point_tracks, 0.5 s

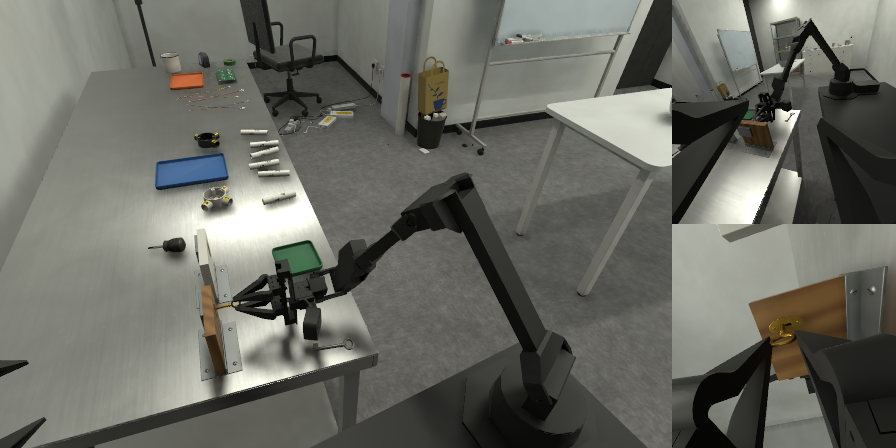R -183 153 792, -96 19 -22, 2 79 62, 23. L -337 186 447, 79 -30 54, 53 77 -35, 66. Camera 1504, 1 -79 -62
0: (300.4, 288.6, 0.818)
1: (237.5, 295.3, 0.779)
2: (241.1, 310.2, 0.805)
10: (-132.5, 463.2, 0.382)
11: (34.0, 432.9, 0.432)
12: (12.5, 359.8, 0.462)

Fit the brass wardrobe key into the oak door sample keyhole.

0: (297.0, 289.0, 0.817)
1: (234.3, 297.7, 0.780)
2: (237.1, 309.1, 0.801)
10: (-132.7, 463.3, 0.381)
11: (34.0, 432.9, 0.432)
12: (12.3, 359.8, 0.461)
